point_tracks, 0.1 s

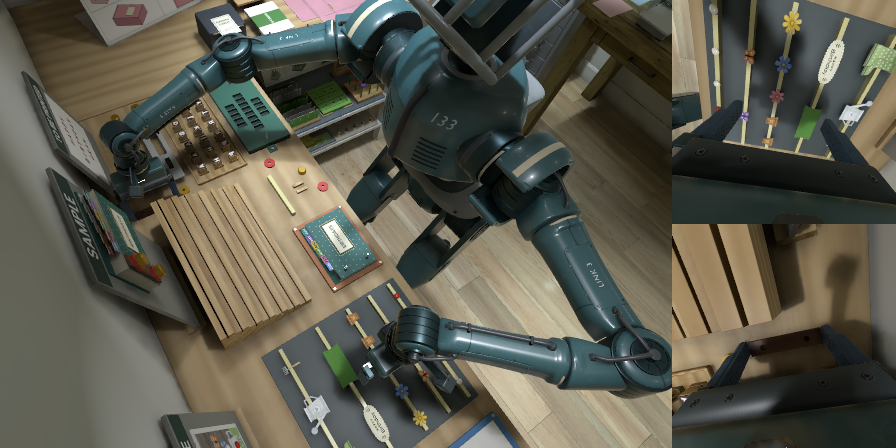R -441 -43 1041, 2 63 77, -84 43 -33, 100. L 101 261 813, -9 49 87, -84 43 -33, 110. Base. Camera 936, 9 -49 -87
0: (135.1, 169.3, 0.948)
1: (177.5, 195.3, 1.061)
2: (129.4, 215.8, 1.021)
10: (402.7, 344.9, 0.709)
11: (360.3, 378.9, 0.792)
12: (414.8, 342.2, 0.835)
base: (0.000, 0.000, 0.000)

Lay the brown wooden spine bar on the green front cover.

0: (134.9, 169.7, 0.949)
1: (175.9, 196.3, 1.061)
2: (130.2, 215.6, 1.022)
10: (402.4, 345.1, 0.709)
11: (360.0, 379.0, 0.792)
12: (414.6, 342.3, 0.835)
